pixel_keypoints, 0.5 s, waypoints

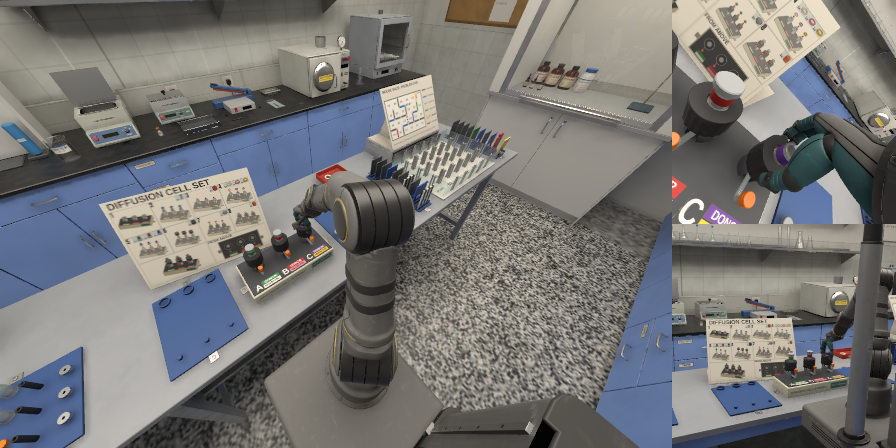R -112 5 778, 2 68 73, -58 -59 56, 46, tips 15 10 105, 18 70 106, 3 68 106. Base. Camera 697, 0 -68 -73

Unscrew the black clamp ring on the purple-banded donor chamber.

R462460502474498528459501475t497520496i499488499m500492499 B500500500
